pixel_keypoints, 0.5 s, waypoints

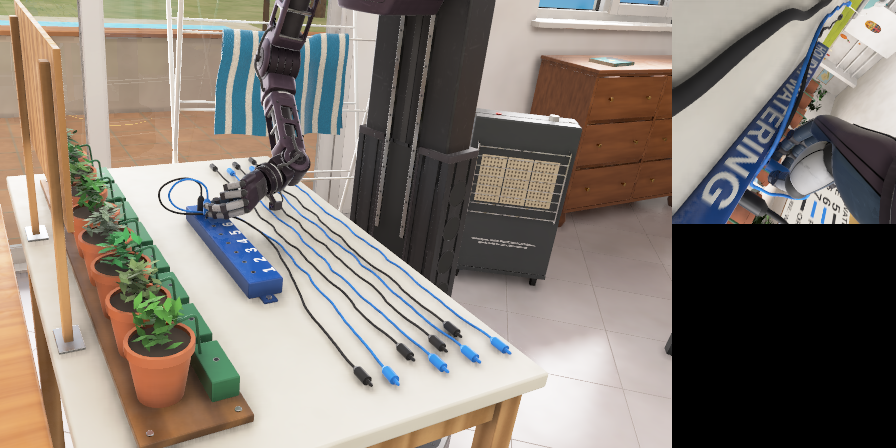R -237 -32 1221, -97 20 -16, 23 41 -88, 8, tips 13 28 104, 22 48 105, 4 49 105, -9 37 47, -19 35 42. Base. Camera 536, 9 -91 -40

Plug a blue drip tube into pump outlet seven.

R436455501374475500375481506t507539476i494479489m499481488r500500500l500500500 B500499500
